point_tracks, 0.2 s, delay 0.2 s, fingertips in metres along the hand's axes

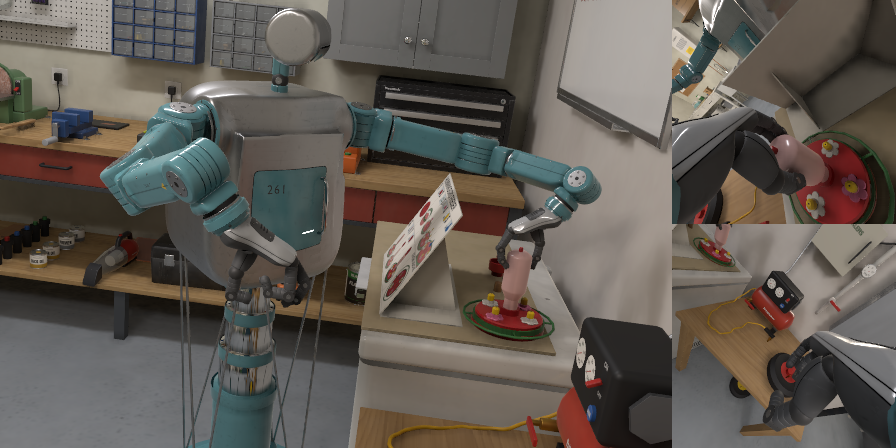R -100 119 1010, -10 95 29, 99 9 5, 26, tips 16 18 107, 16 75 108, 6 44 74. L 417 88 1614, -11 95 29, 99 8 12, 48, tips 15 -14 124, 24 -78 125, 6 -77 125. Base. Camera 682, 10 -95 -29
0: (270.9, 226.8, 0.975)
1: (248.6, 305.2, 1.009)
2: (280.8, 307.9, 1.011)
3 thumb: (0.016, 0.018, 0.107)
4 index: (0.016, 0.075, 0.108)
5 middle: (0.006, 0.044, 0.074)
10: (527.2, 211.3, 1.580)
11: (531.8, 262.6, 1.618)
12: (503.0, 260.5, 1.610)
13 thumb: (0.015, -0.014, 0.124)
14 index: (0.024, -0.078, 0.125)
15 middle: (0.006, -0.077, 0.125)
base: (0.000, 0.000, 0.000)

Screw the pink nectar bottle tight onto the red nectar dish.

0: (271.1, 226.8, 0.975)
1: (248.9, 305.2, 1.009)
2: (280.9, 307.9, 1.011)
3 thumb: (0.016, 0.019, 0.107)
5 middle: (0.007, 0.044, 0.074)
10: (527.1, 212.4, 1.581)
11: (532.0, 262.3, 1.628)
12: (503.1, 262.5, 1.607)
13 thumb: (0.016, -0.011, 0.124)
14 index: (0.024, -0.080, 0.125)
15 middle: (0.006, -0.081, 0.126)
